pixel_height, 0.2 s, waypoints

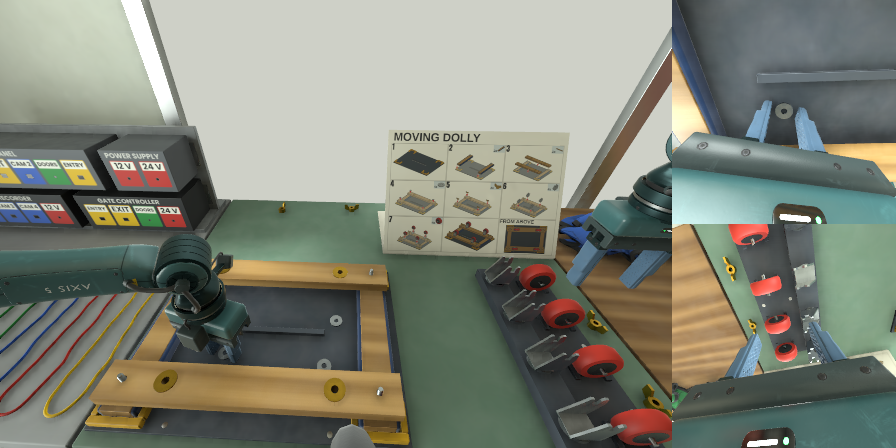R 398 310 285, 0 100 0, -100 0 6, 67. L -195 464 258, 0 100 0, 95 0 -30, 34. Base. Camera 476, 0 60 80, 100 0 0

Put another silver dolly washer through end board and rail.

L223349012500500500466 B500500500
